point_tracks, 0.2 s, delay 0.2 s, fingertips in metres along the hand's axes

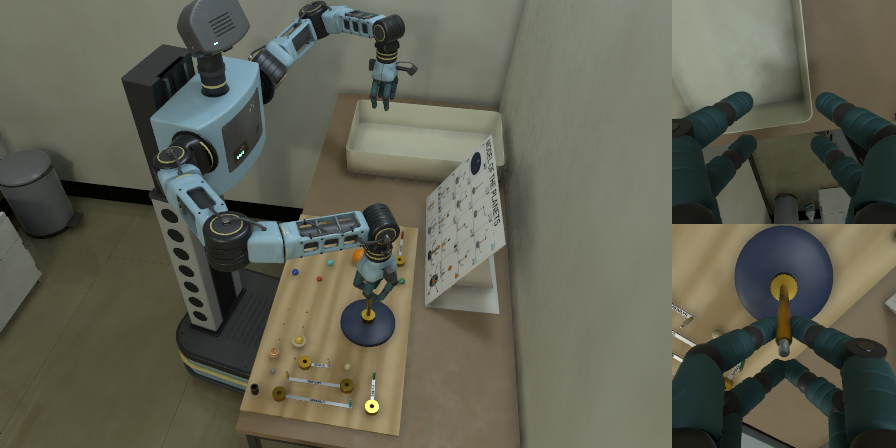R 91 157 1271, 0 70 71, 85 -37 36, 3, tips 18 -9 131, 19 10 131, -19 5 130, -19 -4 130. L 142 -373 1637, 0 70 71, -34 67 -66, 43, tips 19 30 131, 19 -29 131, -19 -29 131, -19 29 131. Base. Camera 1175, 0 -70 -71
0: (376.6, 256.4, 1.186)
1: (369.9, 292.5, 1.267)
2: (378.0, 288.4, 1.275)
3 thumb: (0.018, -0.009, 0.131)
4 index: (0.019, 0.010, 0.131)
5 middle: (-0.019, 0.005, 0.130)
6 ring: (-0.019, -0.004, 0.130)
10: (385.2, 62.3, 1.551)
11: (379.5, 104.3, 1.616)
12: (385.4, 93.4, 1.658)
13 thumb: (0.019, 0.030, 0.131)
14 index: (0.019, -0.029, 0.131)
15 middle: (-0.019, -0.029, 0.131)
16 ring: (-0.019, 0.029, 0.131)
base: (0.000, 0.000, 0.000)

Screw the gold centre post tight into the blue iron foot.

0: (367.7, 256.6, 1.186)
1: (362.0, 288.9, 1.275)
2: (369.9, 292.1, 1.268)
3 thumb: (0.019, 0.016, 0.116)
4 index: (0.019, -0.026, 0.107)
5 middle: (-0.019, -0.026, 0.107)
6 ring: (-0.019, 0.028, 0.106)
10: (385.0, 62.3, 1.552)
11: (379.4, 104.3, 1.616)
12: (385.4, 93.4, 1.658)
14 index: (0.019, -0.029, 0.132)
15 middle: (-0.019, -0.029, 0.132)
16 ring: (-0.019, 0.029, 0.132)
